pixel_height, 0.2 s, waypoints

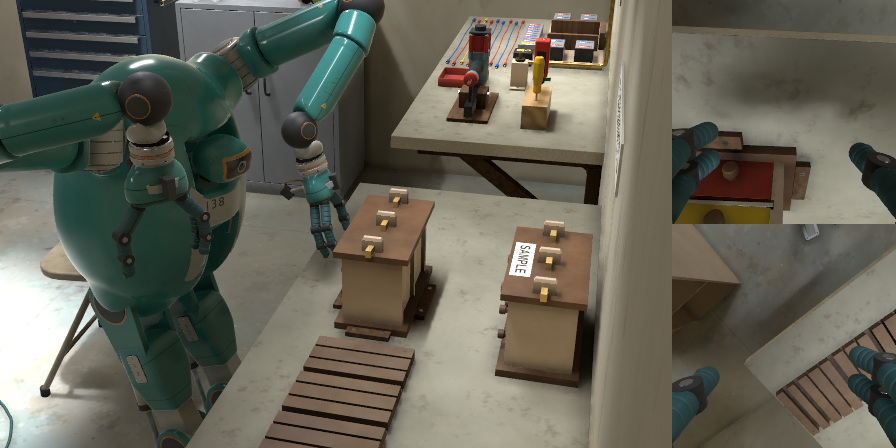R -260 601 1139, 1 100 0, 78 0 62, 98, tips 0 -58 146, 12 56 147, -12 57 147. L -14 820 1618, 30 95 -9, 29 0 96, 98, tips 0 58 145, 12 -57 147, -12 -57 147. Base. Camera 885, -1 44 90, 100 2 0

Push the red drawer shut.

R164253284500500500501t500500500i500500500m500500500 L314209118500500500501t500500500i500500500m500500500 B500501500
